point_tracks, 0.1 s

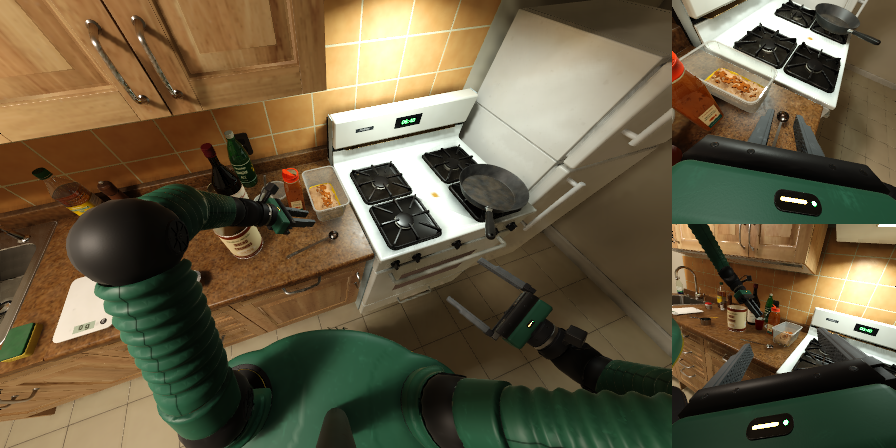R 319 140 541, -68 -56 47, 65 -76 4, 110. L -96 -18 749, 62 5 78, 55 68 -48, 35. Base. Camera 1704, 0 -57 -82
0: (520.1, 318.9, 0.484)
1: (449.9, 301.7, 0.539)
2: (483.7, 260.4, 0.543)
10: (276.8, 214.8, 0.656)
11: (310.5, 223.1, 0.736)
12: (302.5, 212.2, 0.762)
base: (0.000, 0.000, 0.000)

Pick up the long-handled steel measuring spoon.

0: (520.2, 319.1, 0.484)
1: (450.0, 301.9, 0.538)
2: (483.9, 260.6, 0.543)
10: (279.7, 219.2, 0.689)
11: (309.3, 231.3, 0.772)
12: (302.7, 220.1, 0.799)
